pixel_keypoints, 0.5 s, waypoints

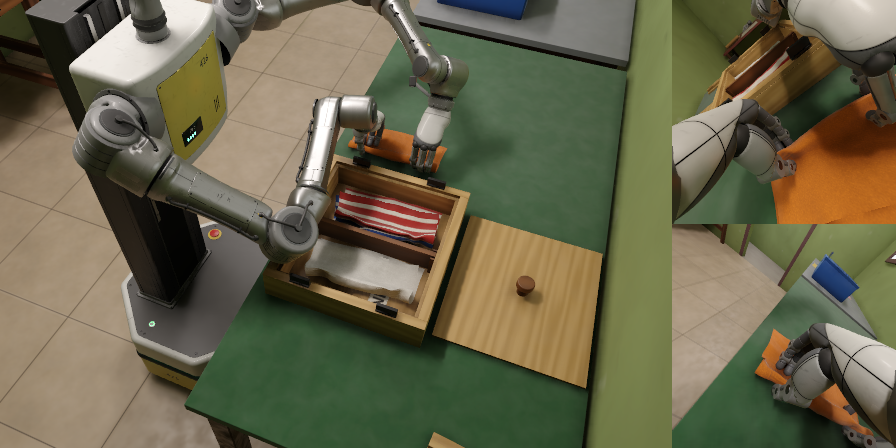R 76 -212 1525, -1 62 79, 37 -73 58, 22, tips 15 31 134, 25 70 135, 7 68 136, -11 70 131. L 219 -165 1488, -1 62 79, 36 -73 58, 19, tips 15 -31 134, 25 -67 136, 6 -66 136, -11 -70 131. Base. Camera 1064, 1 -63 -77

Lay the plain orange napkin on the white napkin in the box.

R530328502526384505530375498t502508500i500490500m500488500r500490500 L588352502583399498581407505t502492500i499511499m500510499r500510500 B500500500
